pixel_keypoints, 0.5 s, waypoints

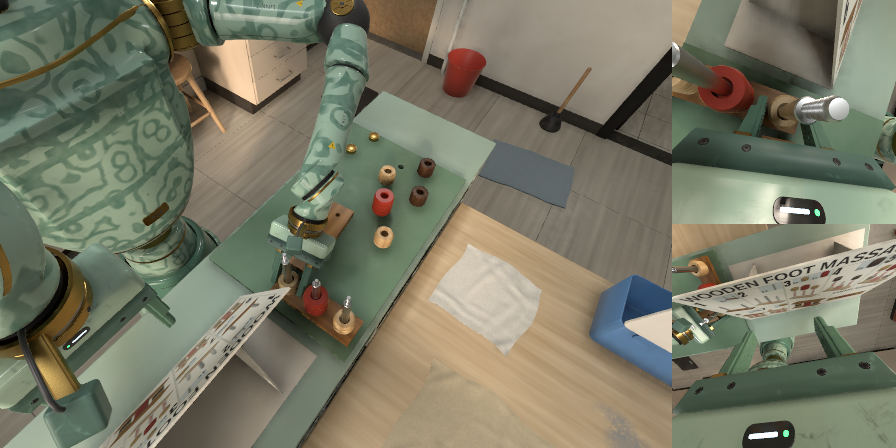R -206 126 339, -4 55 84, -58 67 -47, 80. L -90 113 666, -29 86 43, -89 -41 21, 46. Base. Camera 1552, 4 -55 -84

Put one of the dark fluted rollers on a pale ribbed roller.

R210628503331629502244759502 L489461524458532521487553521 B500500500
